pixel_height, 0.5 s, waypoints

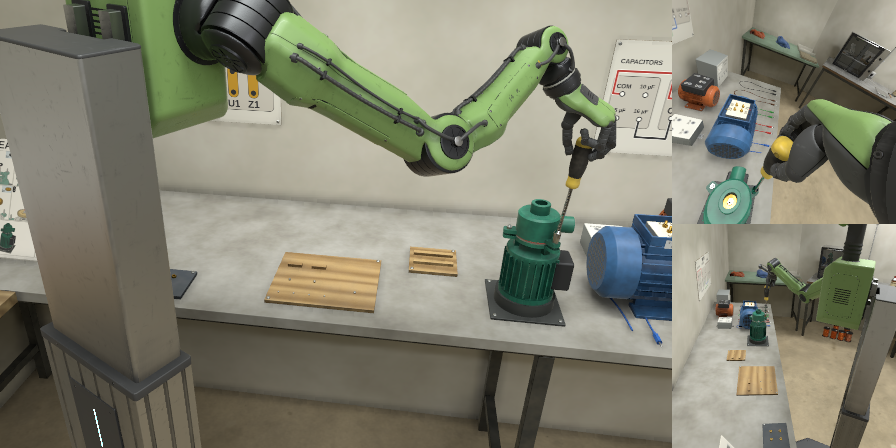R 479 382 1061, 8 98 19, 92 0 -40, 28, tips 15 21 125, 24 67 126, 6 62 126, -10 40 66. Base. Camera 767, 1 46 89, 100 -2 0

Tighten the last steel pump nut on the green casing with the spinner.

R584150385500500500482t501515497i499492498m500493498r500500495 B500500500
